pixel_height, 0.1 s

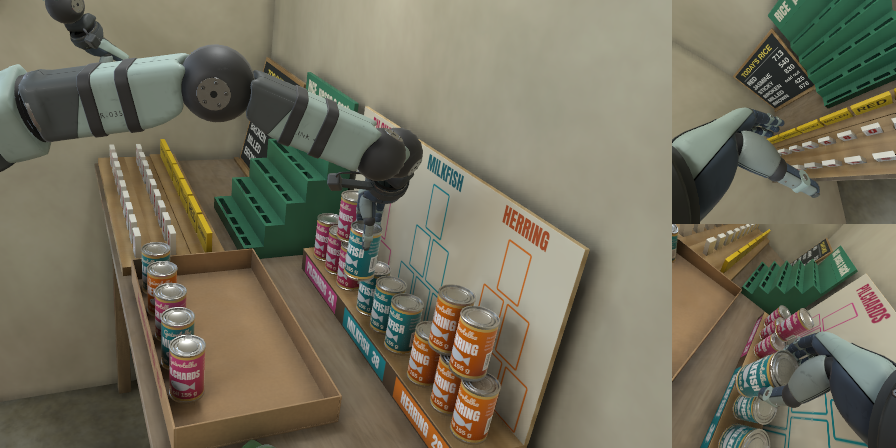R 98 449 936, -1 100 -2, -6 2 100, 46, tips 13 10 105, 17 68 105, 3 68 106, -10 63 102. L -435 362 1344, 0 100 0, -61 0 -79, 81, tips 13 10 103, 18 -89 104, 3 -89 105, -11 -90 102. Base. Camera 669, 5 42 91, 99 -11 0

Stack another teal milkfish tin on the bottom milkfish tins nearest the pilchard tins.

R375233220501500499485t501523496i499485498m500491499r500499500 L115090307500500500500 B500500500
